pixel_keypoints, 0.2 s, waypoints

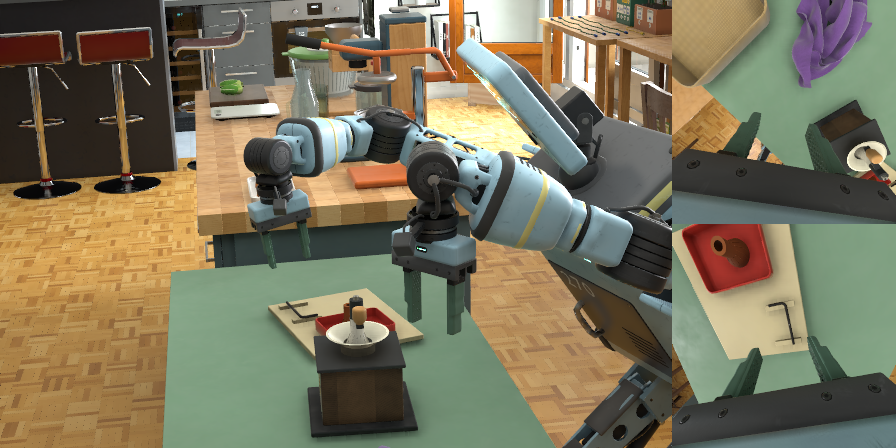R -92 63 2192, 18 92 35, -92 28 -29, 60. L 134 130 1536, 4 96 29, -71 -18 68, 60. Base. Camera 1626, -4 -95 -30

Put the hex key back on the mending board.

R443457500472535499433551499 L595515500 B500500500
